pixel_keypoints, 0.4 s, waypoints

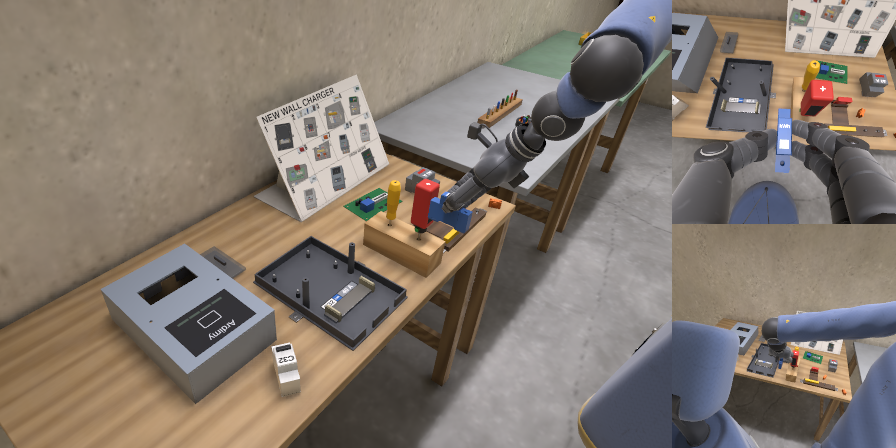R 236 -45 955, -42 47 78, 64 -45 62, 11, tips 0 -18 175, 15 16 177, -15 16 177. Base. Camera 790, 2 -80 -60

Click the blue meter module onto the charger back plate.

R582484510545531512551524505t500529485i500475489m500475489 B500500500
